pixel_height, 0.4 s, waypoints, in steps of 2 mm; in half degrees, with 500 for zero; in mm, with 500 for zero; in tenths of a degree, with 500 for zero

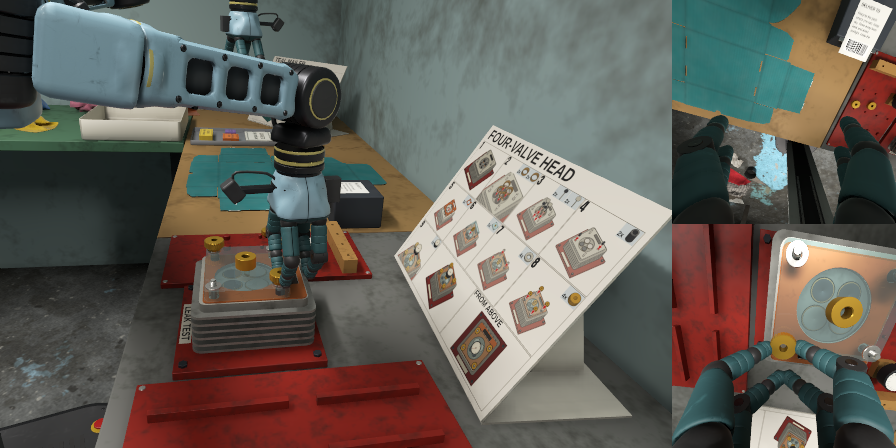R -33 297 552, 0 100 0, -35 0 94, 19, tips 18 -18 130, 19 17 130, -19 5 130, -19 -5 130. L -197 123 1111, 0 100 0, 48 0 -88, 112, tips 19 66 131, 19 -66 131, -19 -66 131, -19 66 131. Base. Camera 1213, 3 38 92, 100 -7 0

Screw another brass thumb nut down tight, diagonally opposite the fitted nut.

R294268458500501500507t500496500i500505500m500505500r500495500 L243076545 B500500500
